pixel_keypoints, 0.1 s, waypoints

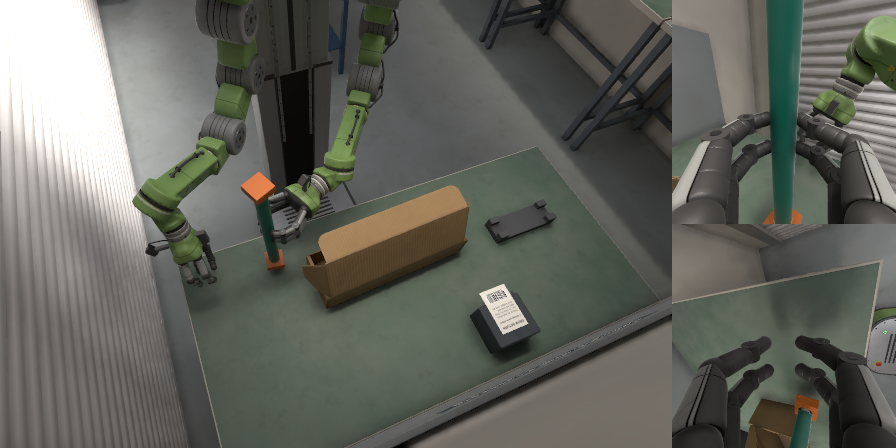R -329 127 1029, 19 71 68, -22 -65 73, 26, tips 19 -21 146, 18 21 146, -18 21 147, -18 -21 147. L -157 15 962, -66 66 -37, -75 -59 29, 22, tips 19 18 145, 18 -20 145, -18 -19 145, -18 19 145. Base. Camera 1936, 4 -48 -88

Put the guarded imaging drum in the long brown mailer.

R349523500370583498370560503t500500500i500500500m500500500r500500500 L472446495433489494441500499t500465478i500550464m500549464r500451465 B500501500
